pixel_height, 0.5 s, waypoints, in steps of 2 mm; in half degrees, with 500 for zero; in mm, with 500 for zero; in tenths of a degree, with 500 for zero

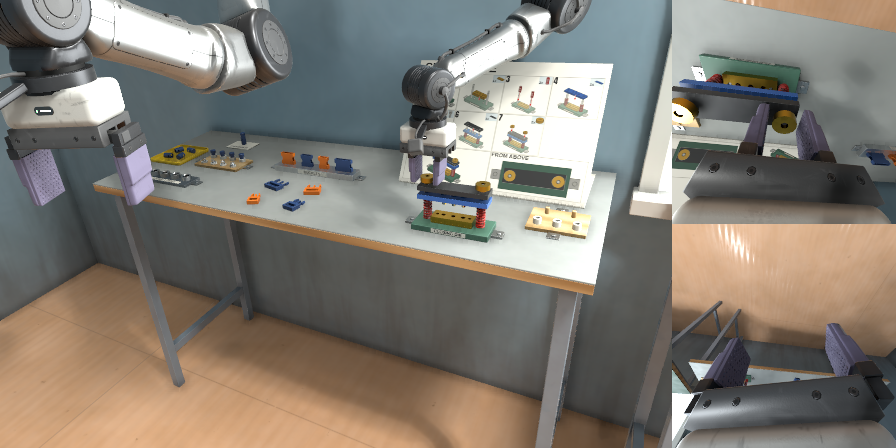R -265 185 470, 0 100 0, -99 0 16, 94. L 150 393 927, 0 100 0, -85 0 53, 36. Base. Camera 1304, -4 47 88, 100 8 0

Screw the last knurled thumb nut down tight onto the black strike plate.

R091186559 L426174455499480499464 B500500500
